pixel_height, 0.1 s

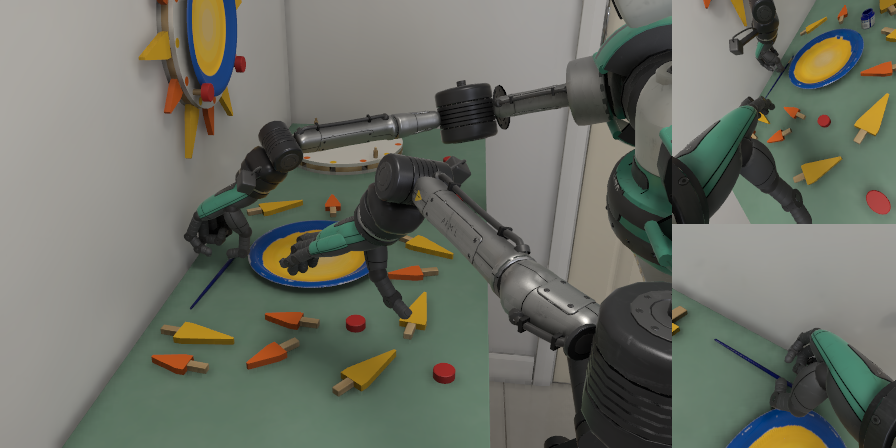R -205 576 997, -3 100 -9, -97 -1 25, 14, tips 18 27 106, 17 68 108, 6 44 74, -10 40 66, -21 39 59. L 10 489 747, 0 100 1, 71 0 -71, 96, tips 15 36 106, 21 -130 107, 4 -130 108, -13 -131 105, -31 -125 83. Base. Camera 603, -1 46 89, 100 3 0

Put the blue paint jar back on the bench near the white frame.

R238240050501503499501t500500500i500500500m500500500r500500500l500500500 L353294114t501500500i500500500m500500500r500500500l500500500
